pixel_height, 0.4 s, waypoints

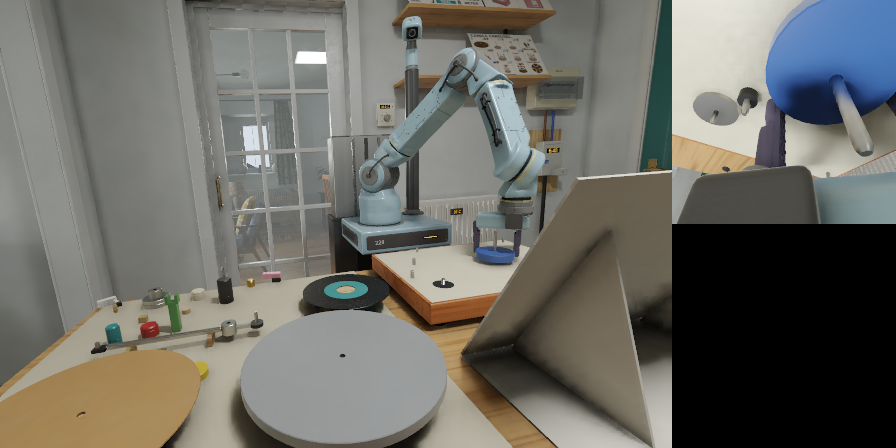R 395 216 681, 0 100 0, -84 0 54, 71. Base. Camera 287, -1 19 98, 100 5 0

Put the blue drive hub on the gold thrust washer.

R512249073500500500501
